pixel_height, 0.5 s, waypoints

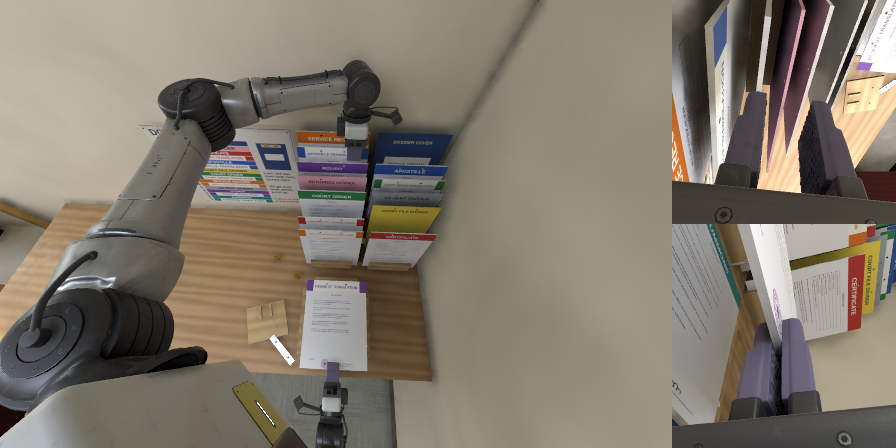R -9 846 -65, 4 -5 100, 0 -100 -5, 4. L 50 456 468, -1 99 -12, -5 -12 -99, 25. Base. Head 42 62. Camera 951, 0 88 47, 100 0 0

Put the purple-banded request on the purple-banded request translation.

R331368090495500501496 L354155469505500499500 B500500500
